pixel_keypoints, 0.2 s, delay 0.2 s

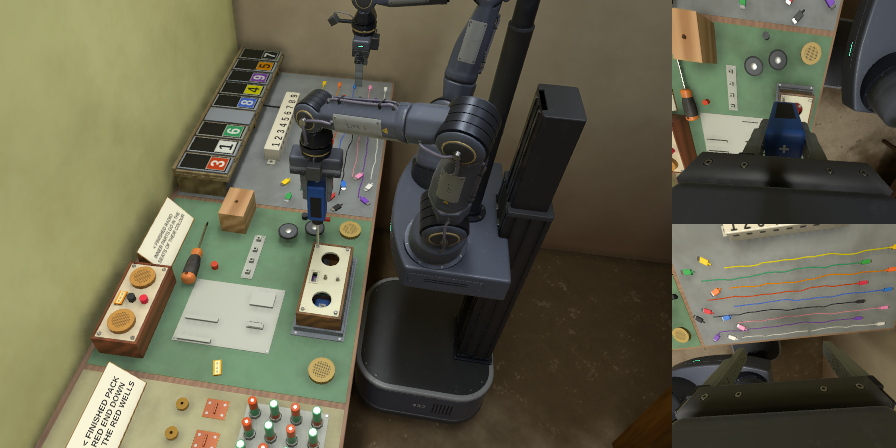R 75 -447 1532, -2 69 72, 17 -71 68, 110. L -43 -69 1197, -1 70 72, 99 10 -9, 42. Base. Camera 1890, 2 -69 -72

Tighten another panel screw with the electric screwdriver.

R526213500521289500527255500 L480386492492450494469447492 B500500500
